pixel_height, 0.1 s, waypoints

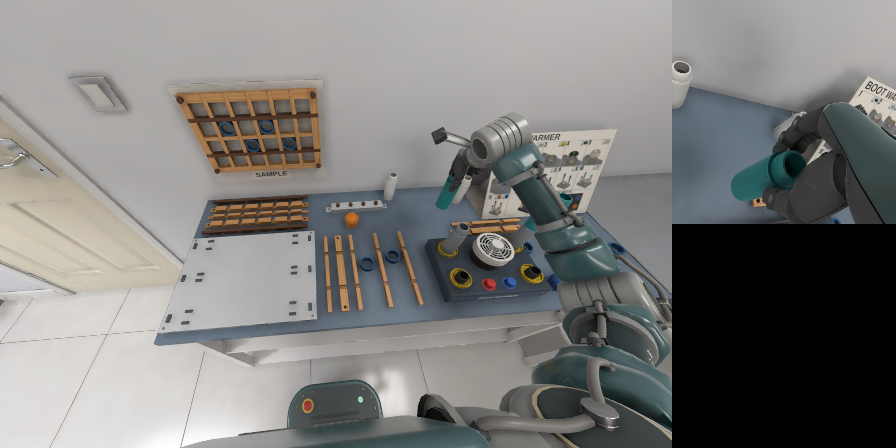R 330 423 484, 1 100 1, 39 -1 92, 31, tips 15 23 124, 23 69 125, 6 69 125, -10 42 56, -22 42 51. Base. Camera 667, 0 78 62, 100 0 0

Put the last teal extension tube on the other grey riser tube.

R461182264499495501485t505543481i498477492m499477491r500499501l500500500 B500500499
